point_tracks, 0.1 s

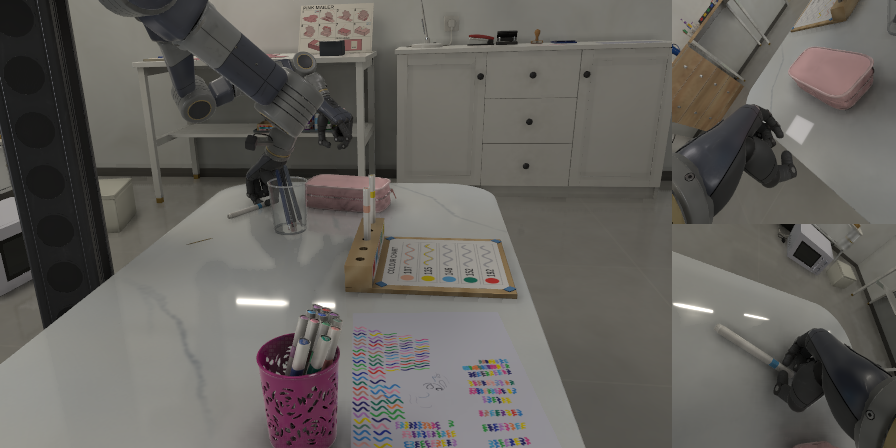R -169 -40 1381, 14 96 24, -76 -5 64, 1, tips 18 35 106, 19 57 107, 6 44 69, -10 40 61, -21 40 55. L -3 -197 1519, 3 94 33, -79 -18 59, 12, tips 17 -28 106, 17 -66 108, 7 -44 74, -10 -40 66, -21 -39 60. Base. Camera 404, -3 -94 -33
0: (256.2, 157.5, 1.352)
1: (267.8, 206.7, 1.375)
2: (262.0, 206.5, 1.388)
3: (0.018, 0.035, 0.106)
4: (0.019, 0.057, 0.107)
5: (0.006, 0.044, 0.069)
6: (-0.010, 0.040, 0.061)
7: (-0.021, 0.040, 0.055)
10: (332.2, 103.1, 1.479)
11: (329.0, 148.3, 1.528)
12: (338.5, 149.5, 1.510)
13: (0.017, -0.028, 0.106)
14: (0.017, -0.066, 0.108)
15: (0.007, -0.044, 0.074)
16: (-0.010, -0.040, 0.066)
17: (-0.021, -0.039, 0.060)
base: (0.000, 0.000, 0.000)

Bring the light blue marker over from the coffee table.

0: (256.4, 158.5, 1.352)
1: (268.1, 207.7, 1.374)
2: (262.3, 207.5, 1.387)
3: (0.018, 0.041, 0.103)
4: (0.019, 0.051, 0.104)
5: (0.006, 0.044, 0.066)
6: (-0.010, 0.040, 0.058)
7: (-0.021, 0.040, 0.054)
10: (332.2, 103.1, 1.480)
11: (329.0, 148.3, 1.529)
12: (338.6, 149.6, 1.510)
